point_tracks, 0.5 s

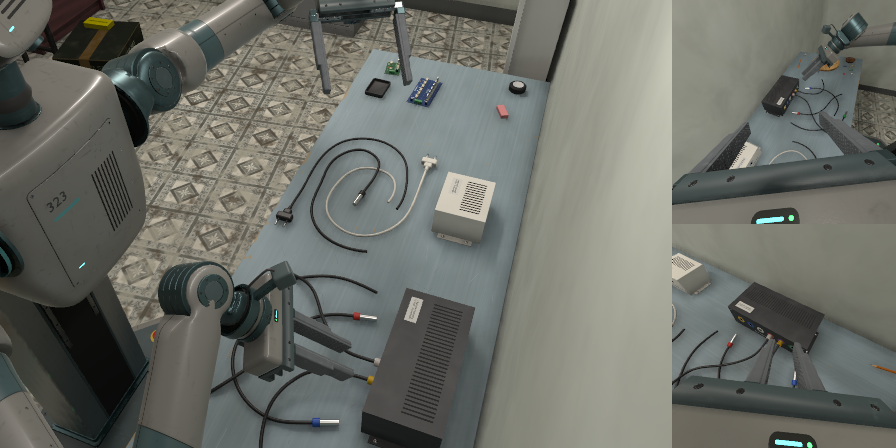R 8 196 848, 68 44 59, 6 76 -65, 34. L 53 -241 985, 15 98 -10, -98 14 -13, 128. Base. Camera 1684, 0 -68 -73
0: (280.0, 330.2, 0.777)
1: (339.2, 341.4, 0.865)
2: (341.7, 375.0, 0.831)
10: (355.2, 12.7, 0.997)
11: (323.0, 84.8, 0.976)
12: (408.4, 75.5, 0.995)
base: (0.000, 0.000, 0.000)

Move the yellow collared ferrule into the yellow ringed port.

0: (292.1, 309.0, 0.848)
1: (347.8, 343.4, 0.912)
2: (339.3, 367.9, 0.883)
10: (355.1, 12.6, 0.997)
11: (323.1, 84.7, 0.976)
12: (408.4, 75.5, 0.995)
